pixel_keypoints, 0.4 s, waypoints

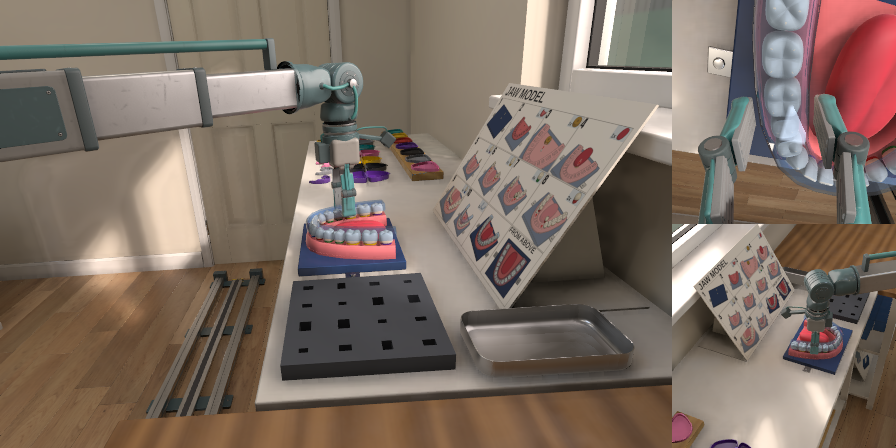R 16 -37 855, 6 93 36, 29 32 -90, 42. Base. Camera 338, -6 -93 -36

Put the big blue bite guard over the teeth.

R503370495502456499512470492 B499500500
